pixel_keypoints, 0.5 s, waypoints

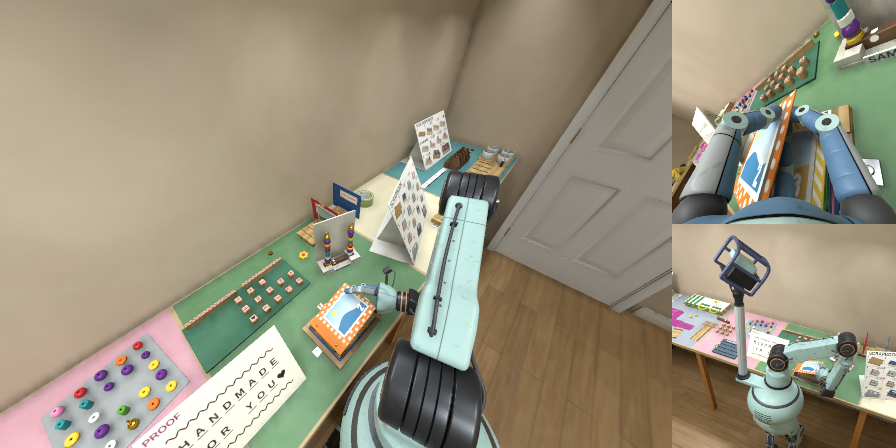R 43 224 730, -95 -7 29, 19 60 78, 1, tips 0 -11 147, 6 5 146, -6 5 146. Base. Camera 741, 0 -74 -67

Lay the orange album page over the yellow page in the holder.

R550589508513599496518606518t500486500i512506501m487507501 B500500500
